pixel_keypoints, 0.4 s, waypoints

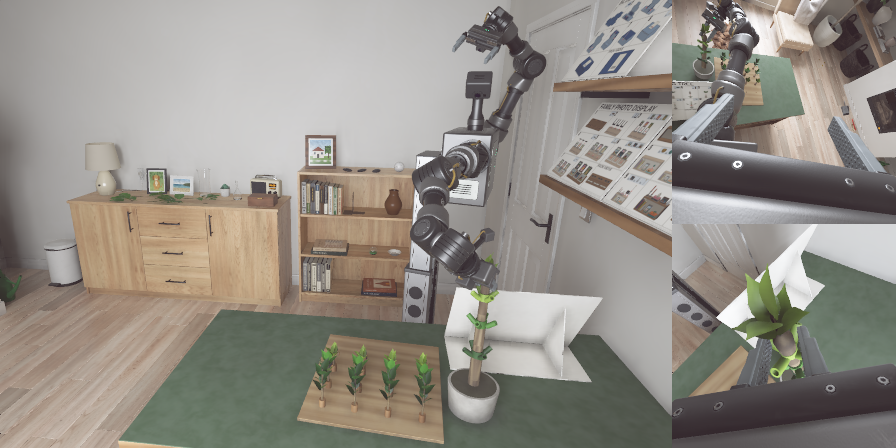R 376 150 1051, 59 45 67, 65 22 -72, 31. L 467 -590 1447, -61 72 -34, -79 -49 37, 110. Base. Camera 1627, 1 -96 -29

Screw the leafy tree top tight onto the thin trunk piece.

R619553529644585493651590510 L649216500616236500650255500 B500500500
